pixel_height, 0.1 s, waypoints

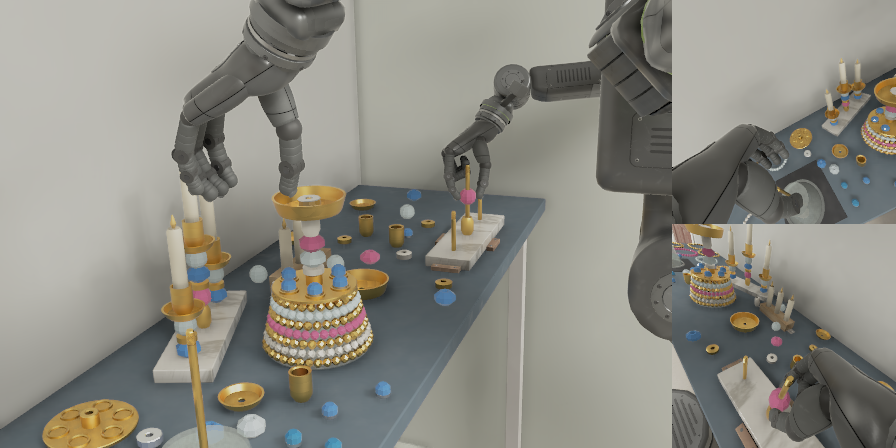R 222 418 1393, 2 93 -37, -100 0 -7, 14, tips 15 26 124, 15 67 125, 7 45 63, -10 43 56, -22 42 50. L -81 181 678, 8 98 18, 91 1 -41, 47, tips 15 -16 124, 21 -78 126, 4 -78 125, -12 -78 122, -27 -80 109. Base. Camera 518, -2 32 95, 100 5 0

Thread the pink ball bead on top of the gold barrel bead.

R467206073500501500486t501513497i502486496m500500500r500500500l500500500 L254178337500500500501t500500500i500500500m500500500r500500500l500500500 B500500500
